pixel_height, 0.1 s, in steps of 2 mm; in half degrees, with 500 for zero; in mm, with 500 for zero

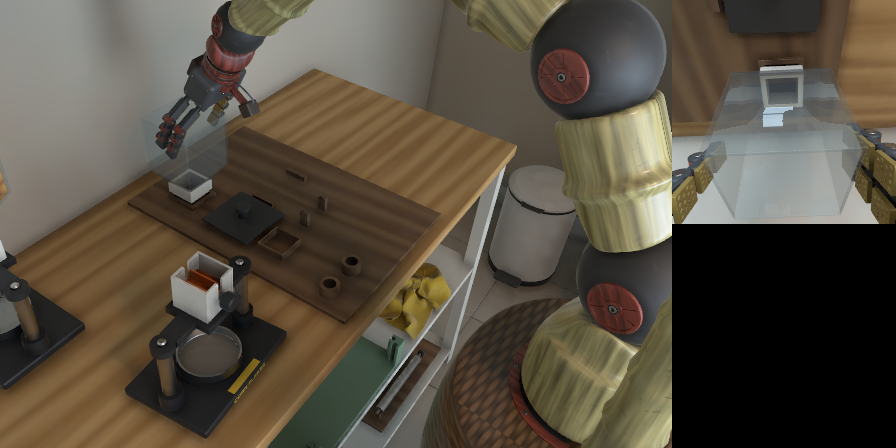R -227 687 1036, -39 89 26, -56 0 -83, 109. Camera 1674, 4 65 76, 100 -6 0

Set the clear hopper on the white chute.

R189121508501500500490
